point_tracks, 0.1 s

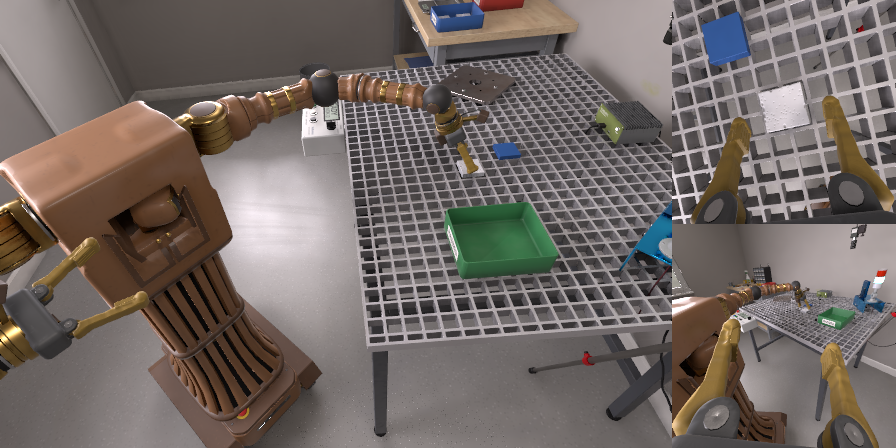R -315 71 560, 63 -54 55, 74 64 -22, 100. L 365 -188 1100, 55 57 61, 4 71 -70, 90. Camera 732, -8 -70 -71
0: (22.5, 331.3, 0.494)
1: (87.7, 245.4, 0.574)
2: (139.6, 301.5, 0.547)
10: (449.6, 124.6, 1.027)
11: (471.2, 167.8, 1.062)
12: (460.5, 144.4, 1.139)

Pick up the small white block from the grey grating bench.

0: (22.6, 331.3, 0.494)
1: (87.8, 245.4, 0.574)
2: (139.7, 301.5, 0.547)
10: (453.9, 131.8, 1.044)
11: (475.1, 174.0, 1.079)
12: (464.3, 150.5, 1.156)
